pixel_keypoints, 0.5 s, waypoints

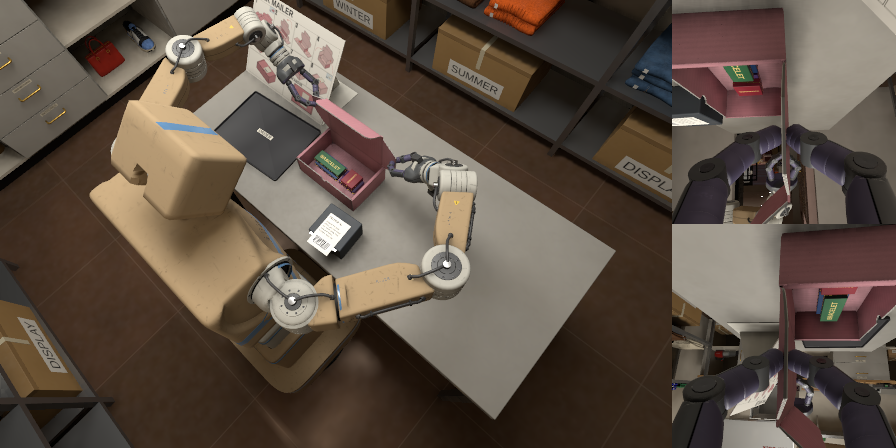R 170 -176 1107, -43 -30 85, -78 60 -18, 0, tips 0 -7 146, 0 8 147. L -68 -387 1223, 63 72 29, 69 -69 23, 0, tips 0 8 146, 0 -7 147. Base. Camera 1125, -9 -40 -91

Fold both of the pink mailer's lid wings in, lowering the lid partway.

R575426497561406500552412501t500522487i500468479 L446278495478315500474322499t500478486i500533479
